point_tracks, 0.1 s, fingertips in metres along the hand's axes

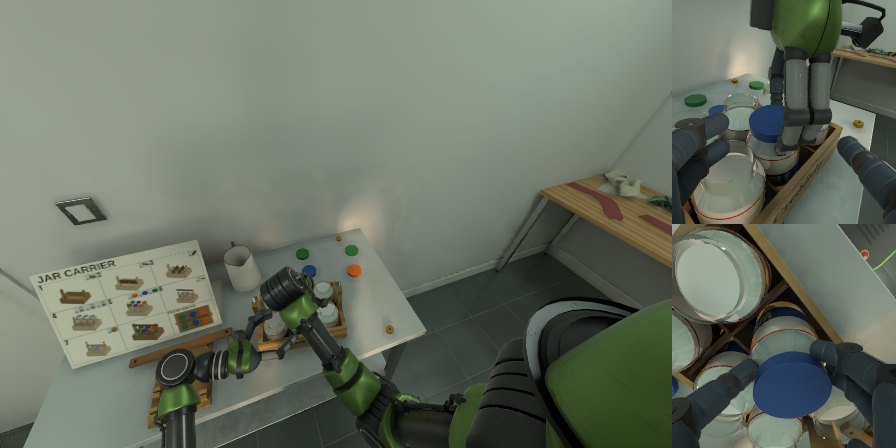R -105 265 736, -7 74 67, -38 60 -71, 44, tips 0 -28 143, 12 28 145, -12 38 147. L -154 280 671, 63 -33 71, 77 42 -49, 86, tips 0 52 145, 12 -51 146, -12 -51 147. Base. Head -20 41. Camera 808, 0 -76 -65
0: (298.9, 288.7, 0.656)
1: (305.1, 302.3, 0.759)
2: (294.9, 320.6, 0.714)
3 thumb: (0.000, -0.028, 0.143)
4 index: (0.012, 0.028, 0.145)
5 middle: (-0.012, 0.038, 0.147)
10: (239.0, 356.6, 0.586)
11: (291.9, 337.9, 0.645)
12: (266.4, 313.7, 0.697)
13 thumb: (0.000, 0.052, 0.145)
14 index: (0.012, -0.051, 0.146)
15 middle: (-0.012, -0.051, 0.147)
base: (0.000, 0.000, 0.000)
head: (-0.348, 0.713)

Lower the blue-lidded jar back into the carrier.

0: (298.8, 288.5, 0.656)
1: (305.3, 301.4, 0.761)
2: (294.4, 320.9, 0.713)
3 thumb: (0.000, -0.031, 0.143)
4 index: (0.012, 0.032, 0.145)
5 middle: (-0.012, 0.041, 0.147)
10: (238.9, 356.3, 0.587)
11: (291.7, 337.7, 0.646)
12: (266.3, 313.5, 0.697)
